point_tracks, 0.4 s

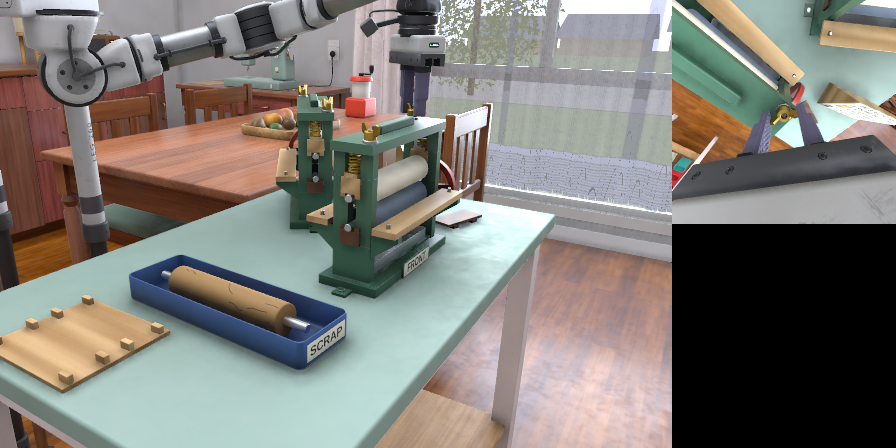R 135 -203 987, -2 94 33, -37 -31 87, 35. Base. Camera 1229, 1 -94 -33
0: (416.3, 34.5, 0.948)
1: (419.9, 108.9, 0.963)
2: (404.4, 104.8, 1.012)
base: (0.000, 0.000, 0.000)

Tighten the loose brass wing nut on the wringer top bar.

0: (416.3, 34.4, 0.948)
1: (424.0, 110.0, 0.950)
2: (400.7, 103.6, 1.025)
